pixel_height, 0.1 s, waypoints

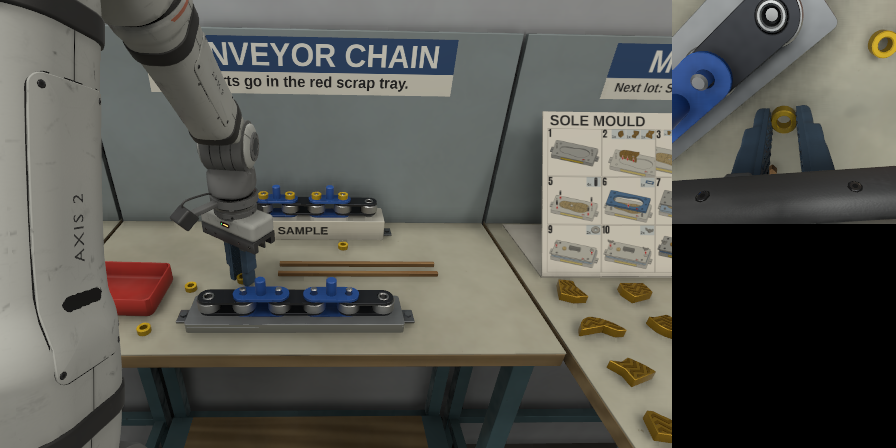R -146 418 555, -1 100 0, -84 -1 55, 18. Camera 457, 1 50 87, 100 -2 0

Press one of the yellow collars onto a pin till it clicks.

R271250103499546500482
